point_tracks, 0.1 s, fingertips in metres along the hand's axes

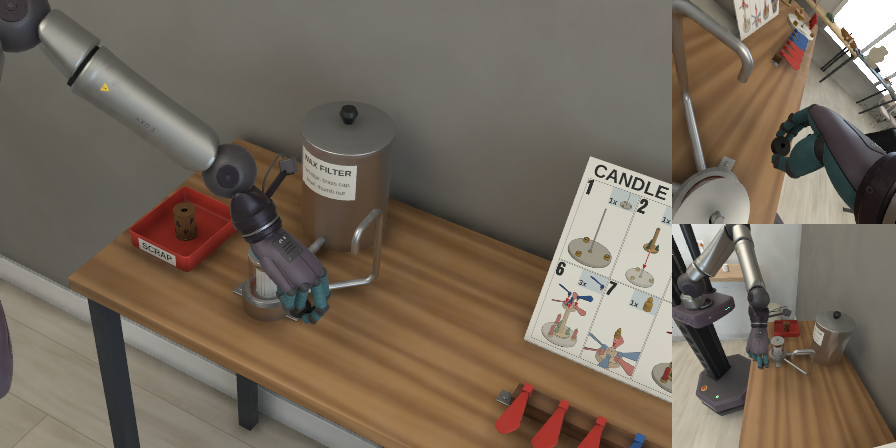R -54 121 1474, -4 76 64, 82 39 -42, 24, tips 15 27 124, 24 66 125, 6 66 125, -10 40 59, -21 40 54. Base. Camera 1133, 3 -76 -64
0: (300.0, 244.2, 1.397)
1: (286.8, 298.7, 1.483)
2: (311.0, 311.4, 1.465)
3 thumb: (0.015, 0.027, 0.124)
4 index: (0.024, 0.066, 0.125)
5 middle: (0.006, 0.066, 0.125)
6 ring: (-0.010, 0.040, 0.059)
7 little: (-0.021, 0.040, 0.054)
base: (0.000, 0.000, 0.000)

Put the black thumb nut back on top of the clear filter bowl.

0: (291.8, 210.0, 1.382)
1: (281.1, 272.1, 1.460)
2: (301.2, 273.9, 1.459)
3 thumb: (0.016, 0.038, 0.121)
4 index: (0.023, 0.060, 0.124)
5 middle: (0.006, 0.061, 0.123)
6 ring: (-0.010, 0.041, 0.057)
7 little: (-0.021, 0.041, 0.052)
